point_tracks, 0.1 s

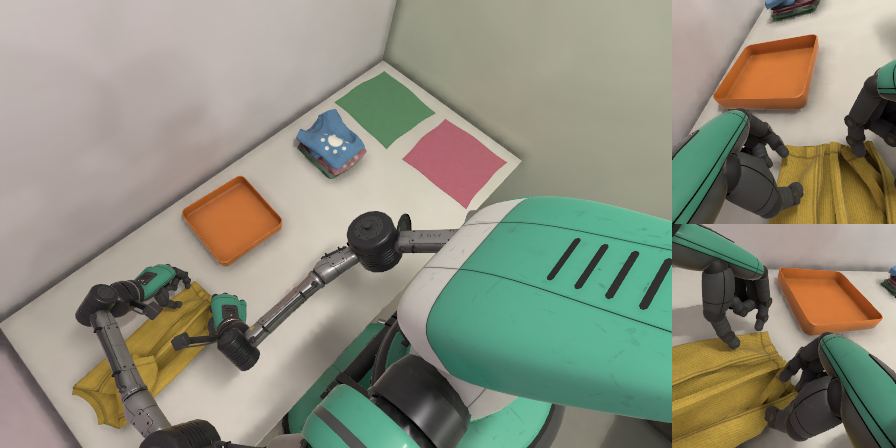R -290 223 927, -45 43 78, -8 -89 45, 18, tips 15 24 125, 15 70 125, 7 43 74, -10 40 66, -21 39 60. L -369 168 946, 19 52 83, -26 84 -47, 19, tips 15 -23 124, 16 -71 125, 6 -44 74, -10 -40 66, -21 -39 60. Base. Camera 992, 10 -46 -88
0: (223.4, 304.1, 0.833)
1: (211.2, 326.2, 0.918)
2: (212.2, 310.0, 0.935)
3: (0.015, 0.024, 0.125)
4: (0.015, 0.070, 0.125)
5: (0.007, 0.043, 0.074)
6: (-0.010, 0.040, 0.066)
7: (-0.021, 0.039, 0.060)
10: (152.1, 272.1, 0.846)
11: (177.4, 300.7, 0.937)
12: (184.7, 285.7, 0.955)
13: (0.015, -0.023, 0.124)
14: (0.016, -0.071, 0.125)
15: (0.006, -0.044, 0.074)
16: (-0.010, -0.040, 0.066)
17: (-0.021, -0.039, 0.060)
base: (0.000, 0.000, 0.000)

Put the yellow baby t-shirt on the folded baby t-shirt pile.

0: (223.6, 306.1, 0.845)
1: (211.5, 327.6, 0.931)
2: (212.6, 311.5, 0.948)
3: (0.015, 0.023, 0.125)
4: (0.015, 0.071, 0.126)
5: (0.006, 0.044, 0.075)
10: (154.8, 274.4, 0.858)
11: (179.3, 302.2, 0.949)
12: (186.5, 287.4, 0.967)
14: (0.016, -0.070, 0.125)
15: (0.006, -0.044, 0.075)
16: (-0.010, -0.040, 0.065)
17: (-0.021, -0.039, 0.059)
